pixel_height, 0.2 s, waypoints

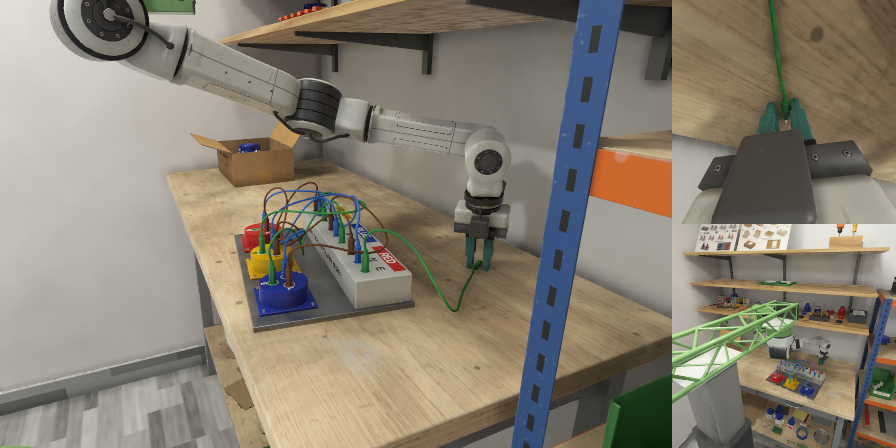R 281 373 822, 7 99 15, -91 0 41, 21. Base. Camera 387, 0 33 94, 100 1 0

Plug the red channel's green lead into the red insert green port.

R478260017529500487500 B500500500
